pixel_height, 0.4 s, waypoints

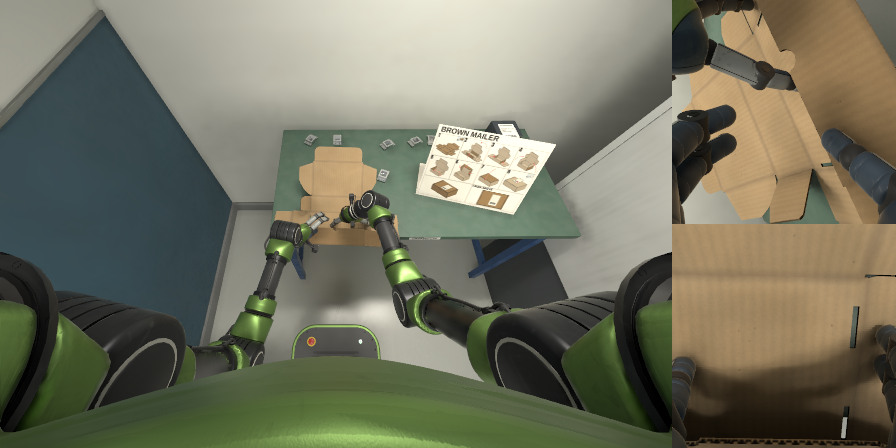R 59 896 481, 1 98 22, 100 -2 8, 126, tips 0 -76 145, 12 74 147, -12 74 146. L -66 833 440, 52 55 65, -48 82 -31, 62, tips 0 37 145, 12 -43 147, -12 -43 147. Base. Head 0 62. Camera 913, 0 88 47, 100 0 0

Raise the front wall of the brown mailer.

R349224009499498497492t500506502i500499501m500497501 L318224074501501499525t500525500i500500500m500500500 B500500500
